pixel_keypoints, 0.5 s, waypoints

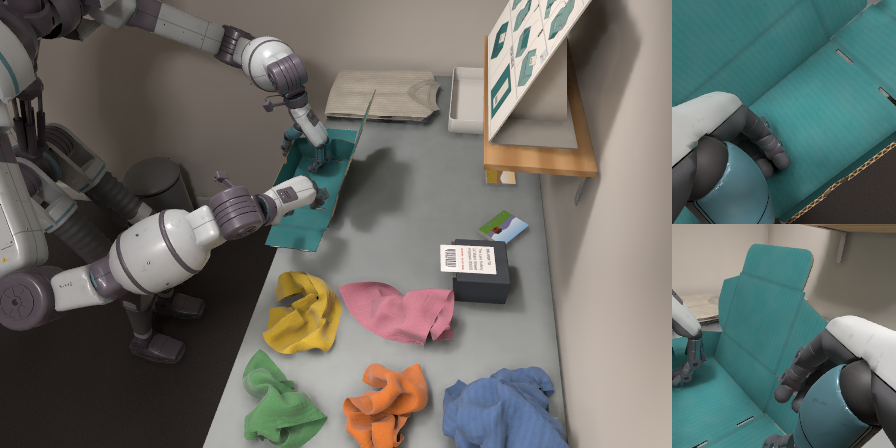R -85 -46 1207, 7 22 97, 88 -48 4, 35, tips 22 30 153, 30 86 155, 6 86 154. L -101 -185 1442, -33 56 76, -88 -47 -4, 62, tips 21 -17 153, 30 -99 154, 6 -101 155. Base. Camera 1728, -7 -70 -71

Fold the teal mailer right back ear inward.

R472492491474498497493492489t500499500i500500500m500500500 L477363506449394505478418507t501500500i501472498m500499500 B500500500
